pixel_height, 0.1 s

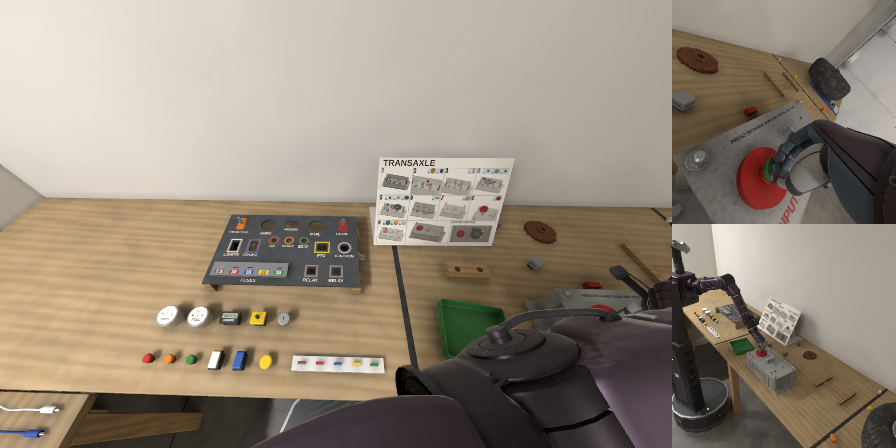R 647 521 165, 0 100 1, 97 -1 23, 7, tips 13 30 104, 20 51 104, 5 49 104, -8 34 51, -18 33 45. Base. Head -20 50. Camera 668, 0 77 64, 100 0 0

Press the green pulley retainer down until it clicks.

R622315148499500501493t501506498i499497500m500498500r500500499l500501498 B500500500
